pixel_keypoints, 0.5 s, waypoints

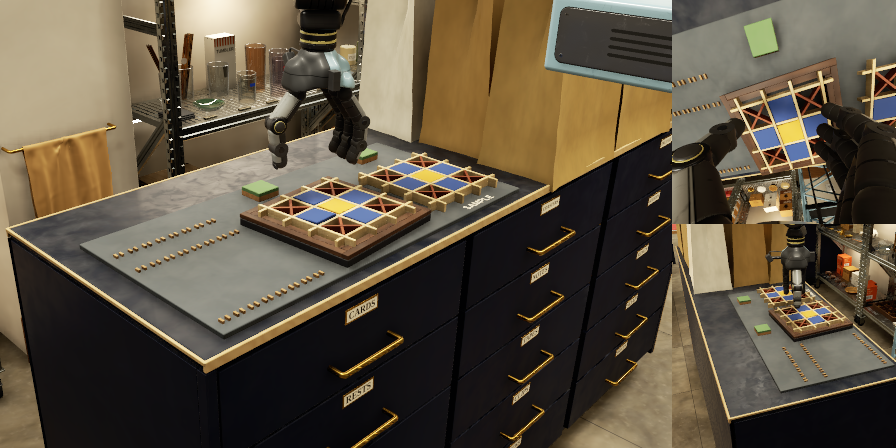R -37 -126 1313, -4 91 42, 86 -18 47, 98, tips 0 -66 176, 30 57 178, 0 56 178, -30 57 178. Base. Camera 574, 2 -91 -42

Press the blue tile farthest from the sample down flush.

R474310462451423462490409463t500517500i500484500m500484500r500484500 B500500500
